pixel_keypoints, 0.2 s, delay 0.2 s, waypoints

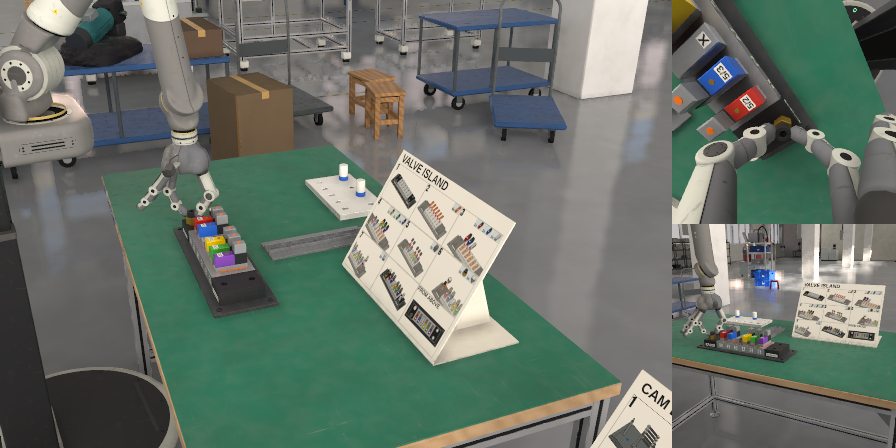R -357 -36 1795, 0 91 42, -96 -12 24, 16, tips 0 -22 175, 30 119 162, 0 17 176, -30 121 160. Base. Camera 809, 0 -91 -42

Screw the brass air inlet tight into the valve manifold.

R351408500357479498354473503t500518493i500490507m500475488r500488509 B499500499
